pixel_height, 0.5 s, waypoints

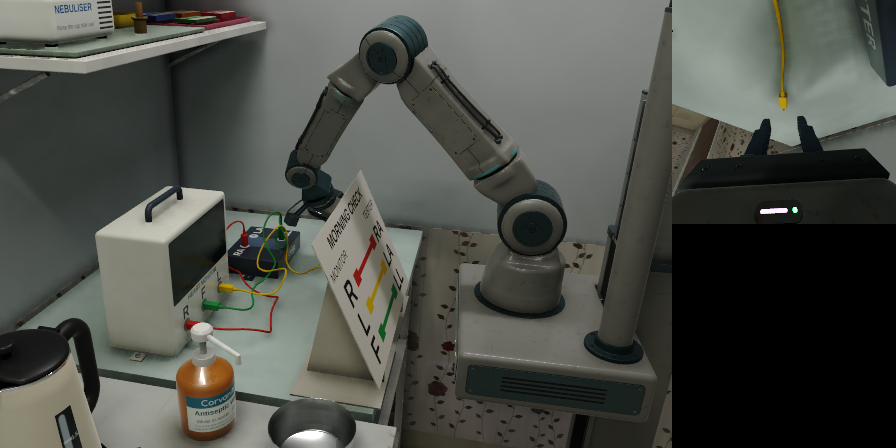R 32 580 1349, 42 84 34, -64 1 77, 38. Base. Camera 645, 1 38 93, 100 -2 0

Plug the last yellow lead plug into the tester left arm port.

R346252019501503500500
